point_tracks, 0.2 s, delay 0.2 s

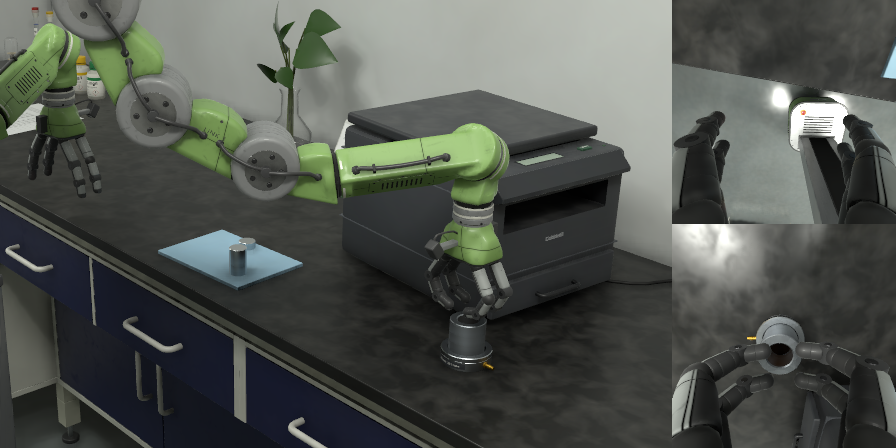R 199 133 1684, -2 93 37, -66 -29 69, 23, tips 18 -20 130, 18 19 131, -18 19 131, -18 -19 131. L -518 -84 2094, -3 93 36, 78 25 -58, 126, tips 18 74 147, 18 -74 147, -18 -74 147, -18 74 147. Base. Camera 1630, 2 -93 -36
0: (470.1, 237.5, 1.640)
1: (475.6, 314.8, 1.669)
2: (454.6, 305.2, 1.699)
3: (0.018, -0.020, 0.130)
4: (0.018, 0.019, 0.131)
5: (-0.018, 0.019, 0.131)
6: (-0.018, -0.019, 0.131)
10: (59.0, 118.1, 2.051)
11: (87.7, 187.7, 2.051)
12: (39.3, 170.6, 2.136)
13: (0.018, 0.074, 0.147)
14: (0.018, -0.074, 0.147)
15: (-0.018, -0.074, 0.147)
16: (-0.018, 0.074, 0.147)
base: (0.000, 0.000, 0.000)

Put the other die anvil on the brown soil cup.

0: (431.0, 217.2, 1.694)
1: (436.9, 292.5, 1.722)
2: (416.8, 283.4, 1.753)
4: (0.018, 0.019, 0.130)
6: (-0.018, -0.020, 0.130)
10: (58.7, 118.1, 2.051)
11: (87.5, 187.7, 2.051)
12: (39.1, 170.7, 2.137)
